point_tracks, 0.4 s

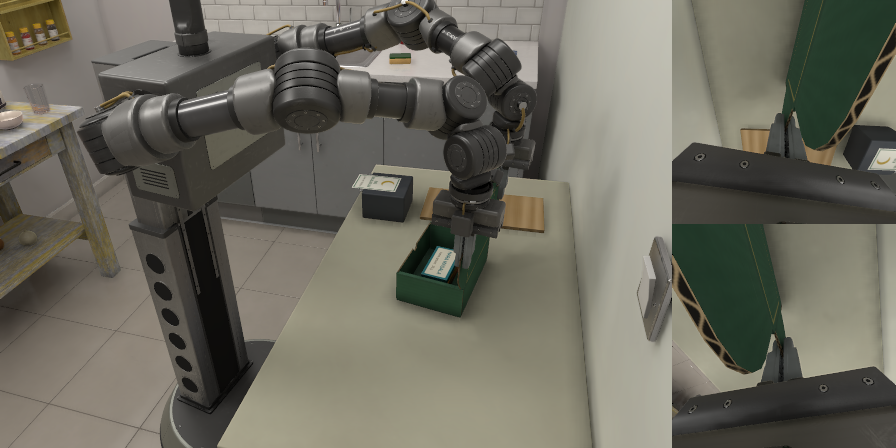R 225 63 951, 4 84 54, 89 22 -40, 3. L 344 -68 1143, 3 84 54, -89 -22 40, 2. Base. Camera 734, -5 -84 -53
0: (468.4, 199.9, 0.886)
1: (455.8, 257.0, 0.955)
2: (468.3, 260.1, 0.946)
10: (504.4, 139.0, 1.078)
11: (491.4, 190.1, 1.147)
12: (502.0, 192.2, 1.138)
base: (0.000, 0.000, 0.000)

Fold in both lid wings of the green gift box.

0: (466.7, 199.0, 0.887)
1: (455.1, 256.1, 0.956)
2: (466.0, 259.2, 0.947)
10: (502.9, 139.0, 1.079)
11: (490.6, 190.4, 1.147)
12: (500.2, 192.0, 1.140)
